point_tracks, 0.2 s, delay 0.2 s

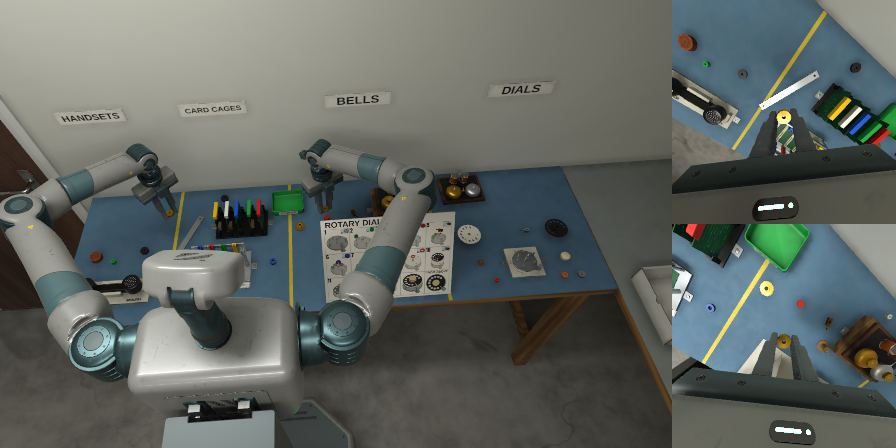R -39 -57 1581, 3 58 81, 83 -47 31, 25. L -555 -39 1543, 2 58 82, 67 -61 42, 25. Base. Camera 1421, -2 -58 -81
0: (321.9, 183.5, 1.483)
1: (318.2, 209.3, 1.574)
2: (329.2, 203.4, 1.588)
10: (156.5, 188.5, 1.445)
11: (174.0, 207.4, 1.552)
12: (162.9, 215.5, 1.533)
base: (0.000, 0.000, 0.000)

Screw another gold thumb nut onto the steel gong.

0: (322.1, 183.4, 1.484)
1: (321.4, 207.6, 1.578)
2: (326.3, 204.9, 1.584)
10: (156.6, 188.3, 1.445)
11: (171.0, 209.5, 1.547)
12: (166.1, 213.1, 1.539)
base: (0.020, -0.119, -0.002)
